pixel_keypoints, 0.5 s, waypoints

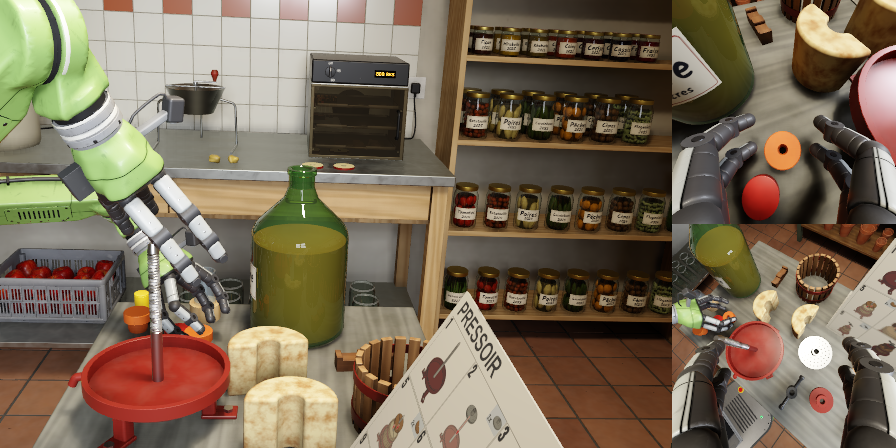R -185 15 737, 30 70 65, 66 34 -67, 126, tips 18 -74 147, 18 74 147, -18 74 147, -18 -74 147. L -219 160 1104, 57 82 5, -33 28 -90, 64, tips 18 40 146, 18 -40 147, -18 -40 147, -18 39 146. Camera 564, 5 -95 -31

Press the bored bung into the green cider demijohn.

R277396500302486500367556500 L326562503358663513376641493t500486500i500514500m500514500r500487500
